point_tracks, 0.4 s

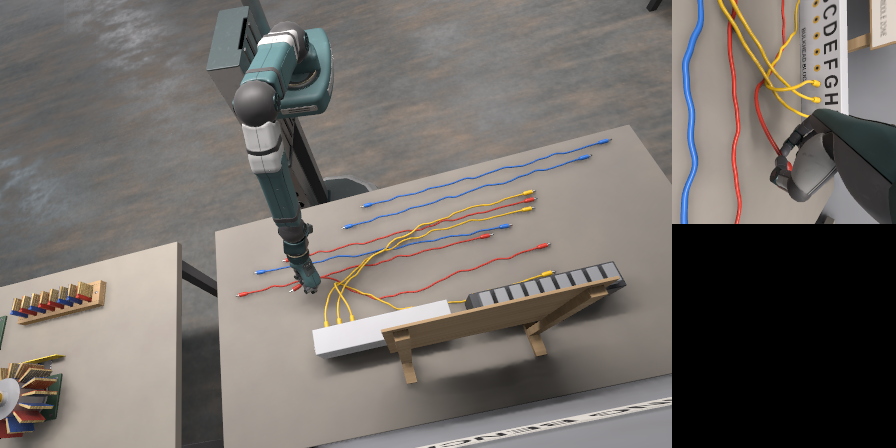R -106 196 1198, -34 52 78, 67 72 -18, 0, tips 18 36 107, 19 51 108, 7 45 62. Base. Camera 2004, -18 -42 -89
0: (312.9, 269.2, 1.104)
1: (299.5, 282.9, 1.200)
2: (303.6, 287.7, 1.196)
3: (0.018, 0.036, 0.107)
4: (0.019, 0.051, 0.108)
5: (0.007, 0.045, 0.062)
base: (0.000, 0.000, 0.000)

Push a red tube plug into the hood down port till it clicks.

0: (326.3, 256.3, 1.116)
1: (309.0, 273.8, 1.202)
2: (314.2, 277.4, 1.202)
3: (0.019, 0.045, 0.102)
4: (0.021, 0.042, 0.103)
5: (0.007, 0.046, 0.062)
